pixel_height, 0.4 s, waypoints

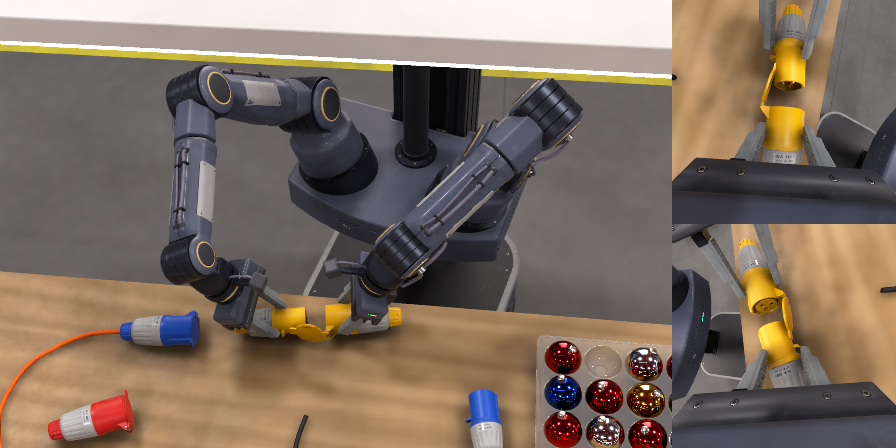R -194 1516 948, 53 85 3, -23 17 -96, 44. L -71 1518 954, -44 90 5, -1 -7 100, 49. Base. Camera 1564, -5 80 60, 100 6 0

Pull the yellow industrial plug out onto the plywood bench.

R254316045500500501492 L343313045501501499491 B500500500
